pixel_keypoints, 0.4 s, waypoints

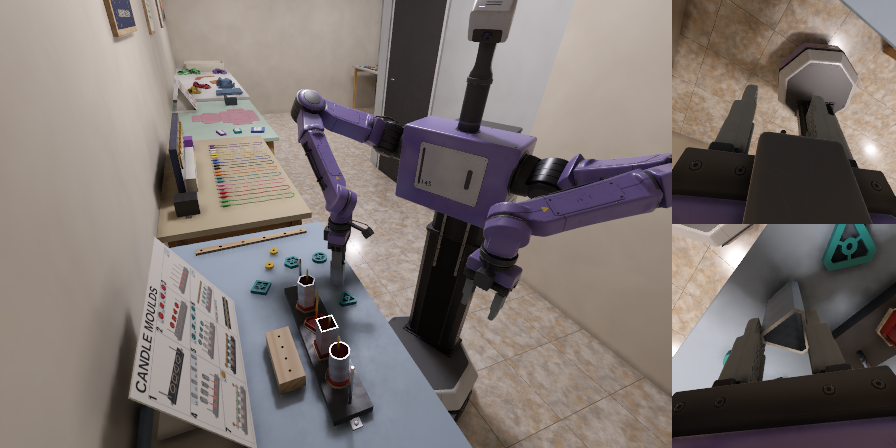R 9 115 1032, -3 85 52, -26 50 -83, 41. L 321 181 739, -3 85 52, -68 -40 61, 51. Base. Camera 718, 3 -85 -52

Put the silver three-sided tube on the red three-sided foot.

R503501494504543491500557499 L657556500 B500500500
